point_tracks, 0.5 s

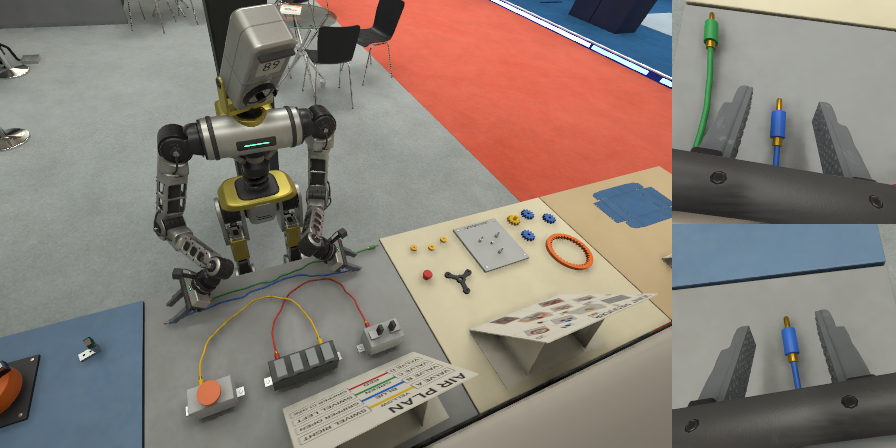R -494 265 976, -74 65 16, -48 -68 55, 50. L 68 133 1150, 73 32 60, 19 75 -64, 50. Base. Camera 1001, 8 -66 -75
0: (199.0, 285.6, 0.957)
1: (174.7, 319.9, 0.957)
2: (170.1, 300.7, 0.996)
10: (329.2, 251.2, 1.078)
11: (356.4, 268.4, 1.127)
12: (351.9, 252.4, 1.172)
base: (0.000, 0.000, 0.000)

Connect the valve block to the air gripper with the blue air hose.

0: (199.9, 292.7, 0.982)
1: (175.7, 323.4, 0.987)
2: (172.3, 310.0, 1.014)
10: (329.1, 260.5, 1.097)
11: (355.2, 272.3, 1.159)
12: (350.8, 261.1, 1.190)
